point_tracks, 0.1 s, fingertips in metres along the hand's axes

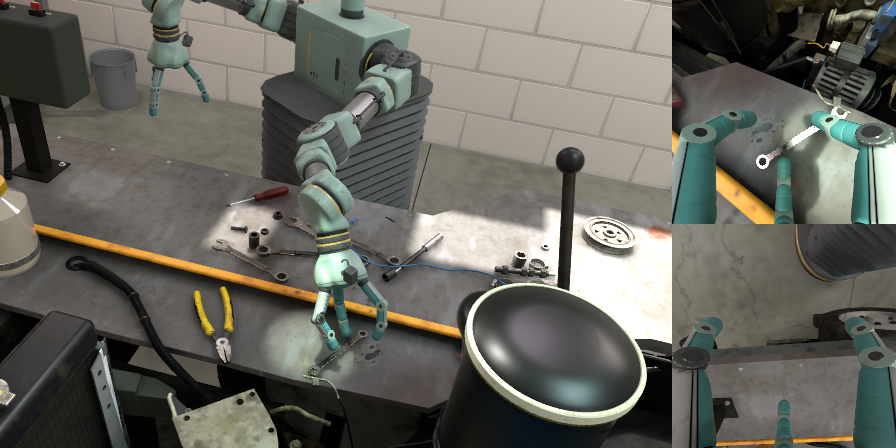R -405 -312 1487, -9 79 60, 65 50 -57, 142, tips 0 -82 147, 71 41 147, -71 41 147. L 27 192 1040, 19 98 5, -73 17 -66, 70, tips 0 43 145, 37 -22 146, -37 -22 146. Camera 796, 9 -80 -60
0: (166.9, 49.3, 1.415)
1: (155.1, 84.2, 1.533)
2: (187.7, 109.3, 1.440)
3 thumb: (0.000, -0.082, 0.147)
4 index: (0.071, 0.041, 0.147)
5 middle: (-0.071, 0.041, 0.147)
10: (337.5, 266.4, 1.034)
11: (331.3, 342.3, 1.010)
12: (368.8, 327.1, 1.069)
13 thumb: (0.000, 0.043, 0.145)
14 index: (0.037, -0.022, 0.146)
15 middle: (-0.037, -0.022, 0.146)

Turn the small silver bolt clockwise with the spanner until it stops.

0: (166.7, 49.2, 1.415)
1: (155.0, 84.2, 1.533)
2: (187.6, 109.2, 1.441)
10: (337.4, 266.8, 1.033)
11: (331.2, 342.8, 1.009)
12: (368.6, 327.5, 1.068)
13 thumb: (0.000, 0.042, 0.145)
14 index: (0.037, -0.022, 0.145)
